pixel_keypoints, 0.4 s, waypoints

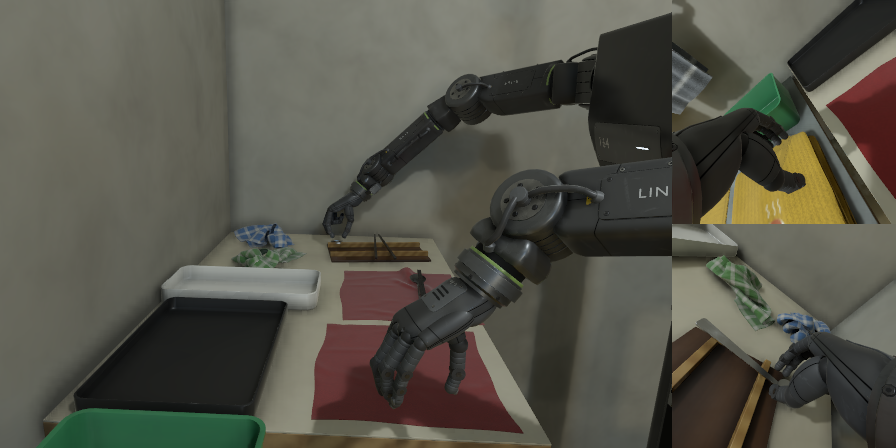R 7 27 1315, -6 99 11, -100 -6 3, 18, tips 12 24 104, 20 55 105, 5 56 105, -8 34 55, -18 33 50. L 85 162 491, -2 97 23, 99 -1 12, 50, tips 12 -8 104, 18 -71 106, 3 -71 105, -10 -71 102, -23 -73 92. Base. Camera 373, 2 -97 -24

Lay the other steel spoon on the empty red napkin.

R503448506505515501496515499t502511498i500495499m500495499r499500498l500500498 L591569501618734501547740500t500500500i500499500m500500500r500500500l500499500 B500500500
